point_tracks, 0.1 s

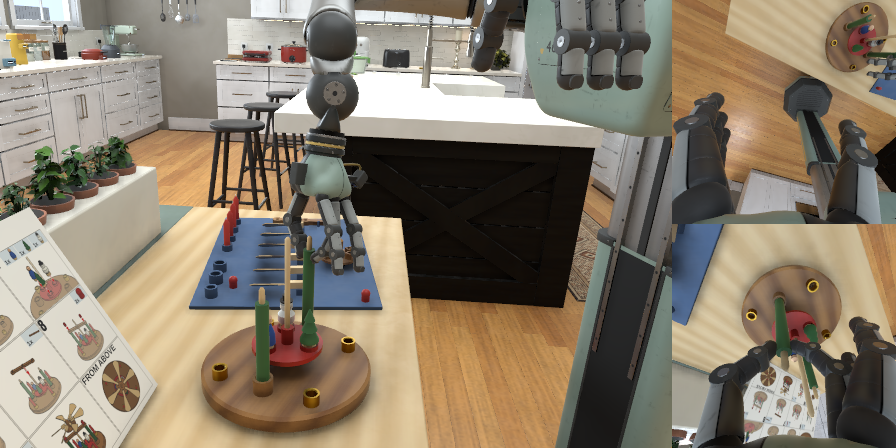R -40 41 817, -15 98 14, 74 21 -64, 11, tips 0 -16 144, 23 79 144, 0 13 145, -23 78 145. L 153 -128 418, -3 94 34, -27 -33 90, 126, tips 0 76 145, 23 -74 147, 0 -74 147, -23 -74 147. Base. Camera 493, 3 -94 -34
0: (320.2, 171.5, 0.800)
1: (301.8, 247.6, 0.827)
2: (316.2, 252.4, 0.808)
3: (0.000, -0.016, 0.144)
4: (0.023, 0.079, 0.144)
5: (0.000, 0.013, 0.145)
6: (-0.023, 0.078, 0.145)
10: (559.6, -121.8, 0.377)
11: (483.9, 52.7, 0.484)
12: (600.0, 63.6, 0.352)
13: (0.000, 0.076, 0.145)
14: (0.023, -0.074, 0.147)
15: (0.000, -0.074, 0.147)
16: (-0.023, -0.074, 0.147)
base: (0.000, 0.000, 0.000)

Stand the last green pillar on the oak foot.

0: (320.2, 173.6, 0.802)
1: (304.2, 250.4, 0.825)
2: (313.6, 253.5, 0.812)
3: (0.000, 0.009, 0.131)
4: (0.023, 0.078, 0.145)
5: (0.000, -0.024, 0.122)
10: (559.9, -121.7, 0.377)
11: (484.0, 52.9, 0.483)
12: (600.2, 63.7, 0.351)
